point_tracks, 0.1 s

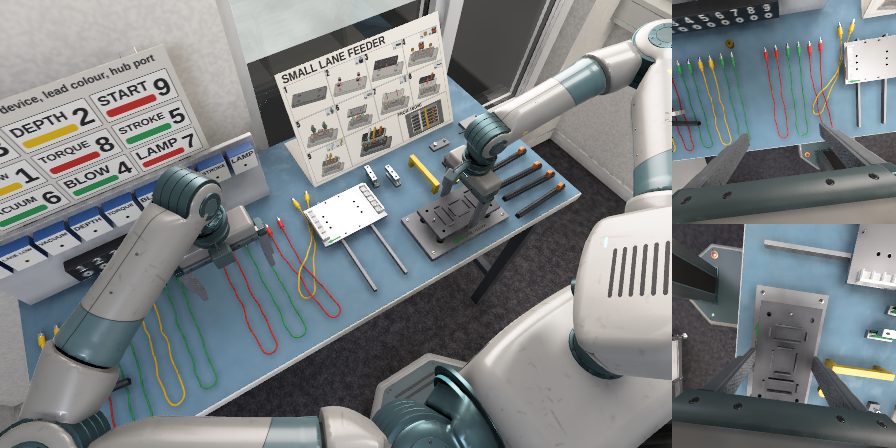R 315 -42 1013, 4 53 85, -49 -73 48, 100. L -190 99 760, 4 53 85, 87 -44 23, 128. Base. Camera 1775, -4 -52 -85
0: (469.5, 177.6, 0.911)
1: (473.3, 223.9, 0.985)
2: (443.5, 190.6, 1.042)
10: (217.5, 244.4, 0.658)
11: (270.8, 256.6, 0.777)
12: (199.6, 293.0, 0.743)
base: (0.000, 0.000, 0.000)

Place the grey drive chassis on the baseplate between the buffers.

0: (468.8, 178.3, 0.912)
1: (471.4, 223.0, 0.988)
2: (444.1, 192.5, 1.041)
10: (217.4, 244.6, 0.658)
11: (270.6, 256.7, 0.777)
12: (199.5, 293.1, 0.743)
